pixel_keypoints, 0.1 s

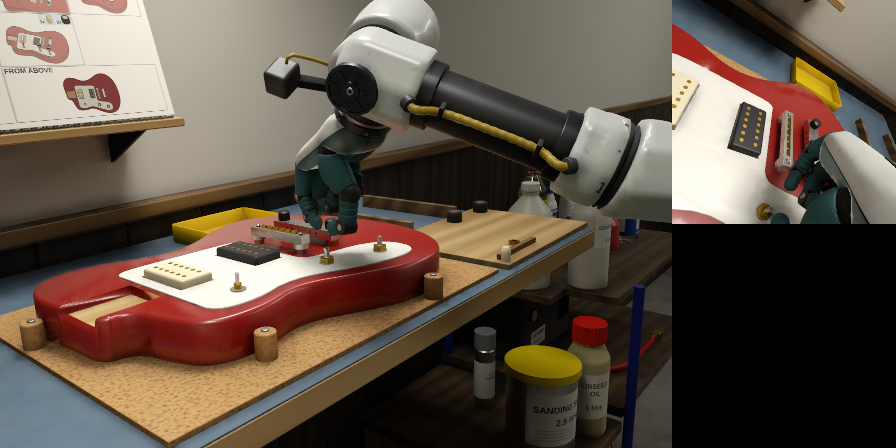R -10 12 687, 3 97 24, -51 -19 84, 11, tips 17 28 107, 17 66 108, 6 43 74, -10 41 66, -21 40 59. Base. Camera 258, -4 -97 -24

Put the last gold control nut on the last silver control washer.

R495332508506501512492495504t500500500i500500500m500500500r500500501l500500500 B500500500
